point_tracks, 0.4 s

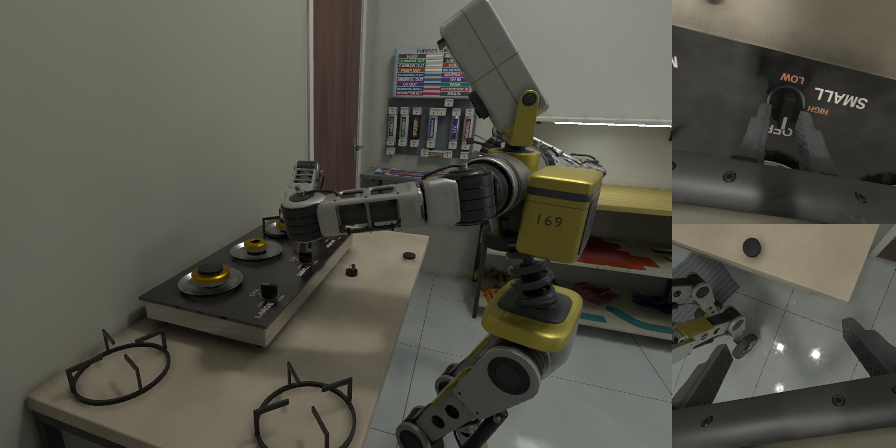R 470 -134 1308, -47 87 17, -23 -31 92, 110. L -83 62 1044, -3 95 32, -33 29 -90, 26. Base. Camera 517, 2 -95 -32
0: (486.9, 154.2, 1.287)
1: (479.4, 189.1, 1.248)
2: (458.5, 181.0, 1.368)
10: (305.8, 203.9, 1.005)
11: (302.1, 247.9, 1.023)
12: (308.6, 242.2, 1.064)
base: (0.000, 0.000, 0.000)

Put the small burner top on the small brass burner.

0: (487.0, 154.3, 1.287)
1: (479.5, 189.1, 1.248)
2: (458.5, 181.1, 1.368)
10: (334.7, 189.6, 1.029)
11: (322.7, 233.3, 1.040)
12: (337.0, 225.7, 1.106)
